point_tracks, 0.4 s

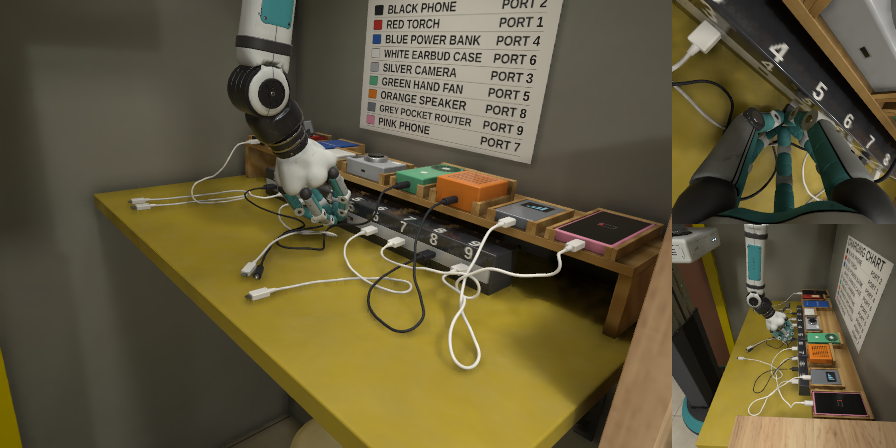R -8 -18 810, 40 67 62, 49 42 -77, 8, tips 0 -13 148, 10 -3 147, 8 10 147, -6 9 147, -11 -5 147. Base. Camera 300, 5 -94 -34
0: (299.4, 160.2, 0.735)
1: (326.3, 209.2, 0.820)
2: (334.1, 215.8, 0.799)
3: (0.000, -0.013, 0.148)
4: (0.010, -0.003, 0.147)
5: (0.008, 0.010, 0.147)
6: (-0.006, 0.009, 0.147)
7: (-0.011, -0.005, 0.147)
base: (0.000, 0.000, 0.000)

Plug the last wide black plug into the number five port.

0: (300.0, 160.4, 0.733)
1: (328.0, 210.5, 0.815)
2: (333.6, 215.1, 0.800)
3: (0.000, -0.010, 0.147)
4: (0.010, -0.003, 0.146)
5: (0.006, 0.008, 0.146)
6: (-0.004, 0.003, 0.144)
7: (-0.007, 0.000, 0.145)
